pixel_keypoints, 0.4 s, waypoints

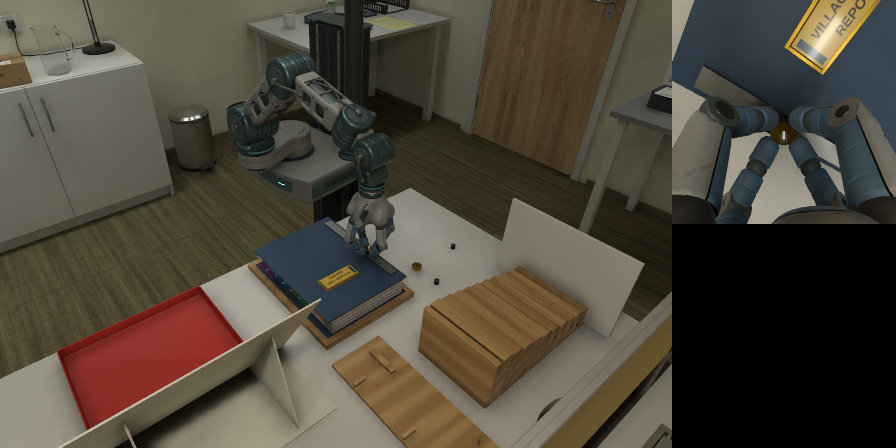R 81 56 1200, 1 81 59, -45 -53 72, 21, tips 0 -20 157, 20 0 157, 0 20 158, -21 0 157. Base. Camera 1597, -1 -81 -59

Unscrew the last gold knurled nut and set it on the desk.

R534472500528542495536523504t500494500i507500500m500507500r493500500 B500500500
